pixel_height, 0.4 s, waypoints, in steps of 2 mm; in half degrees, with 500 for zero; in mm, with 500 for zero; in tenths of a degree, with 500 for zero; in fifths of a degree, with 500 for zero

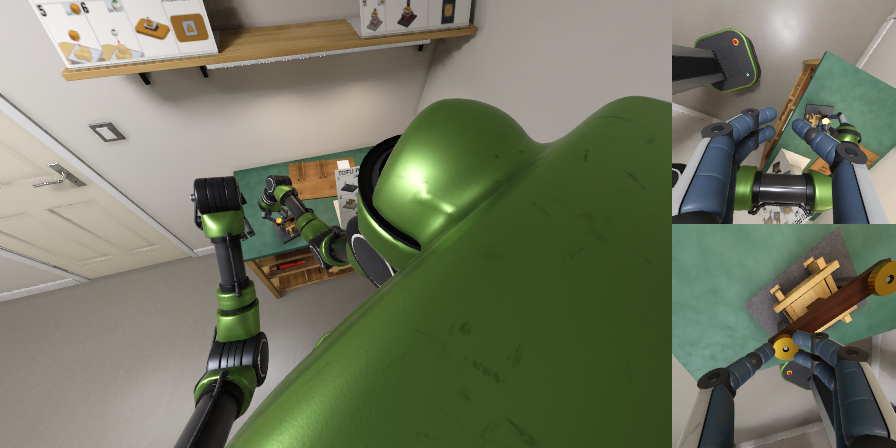R -262 853 561, 8 100 0, 99 -8 6, 19, tips 0 -18 145, 12 18 146, -12 18 146. L -271 571 344, 1 100 -1, -56 1 83, 16, tips 0 17 146, 12 -16 146, -12 -16 147. Base. Head -54 57. Camera 1814, 0 84 54, 100 0 0

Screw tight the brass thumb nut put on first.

R277219481501577501485t500511496i500490496m500490497 L244228621500500500501t500499500i500500500m500500500 B500500500
